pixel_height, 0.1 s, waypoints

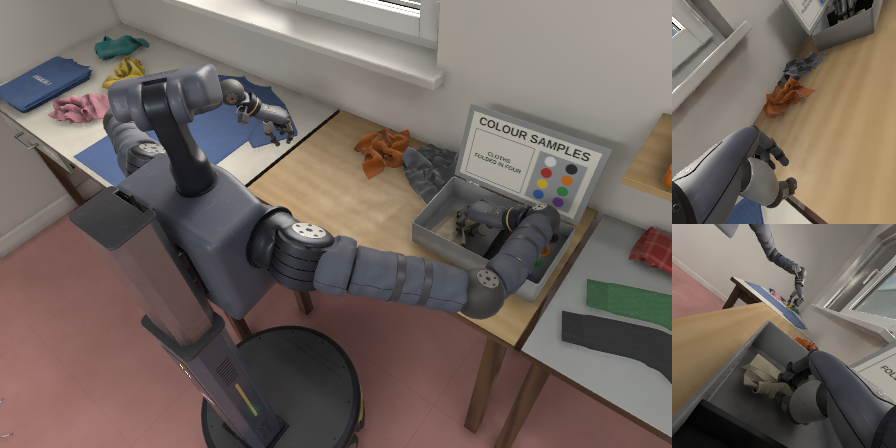R 235 977 806, -29 93 24, -71 -38 60, 0, tips 16 44 122, 24 57 125, 5 55 124, -10 43 56, -22 42 51. L -268 904 1161, 2 100 0, -98 2 -21, 9, tips 15 -30 124, 15 -64 125, 6 -44 74, -10 -40 66, -21 -39 59. Base. Camera 1006, -8 75 66, 99 11 0

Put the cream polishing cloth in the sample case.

R468232029491500489501t502518491i497487495m500489494r500500500l500500500 L282141102500500500499t500500500i500501500m500500500r500500500l501500499 B500500499
